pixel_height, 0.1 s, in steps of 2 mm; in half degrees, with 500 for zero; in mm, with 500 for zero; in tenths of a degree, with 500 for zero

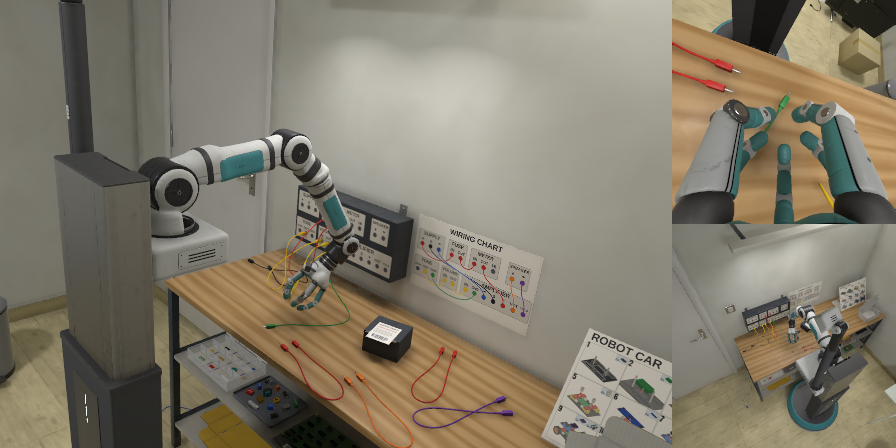R -64 834 1560, -61 75 -25, -15 21 97, 42, tips 0 -29 147, 27 -9 147, 17 24 147, -17 24 147, -28 -9 146. Base. Camera 1688, 3 34 94, 100 -9 0

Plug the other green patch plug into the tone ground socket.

R289302422500501500501t500500500i500499500m500500500r500500500l500501500 B500500500
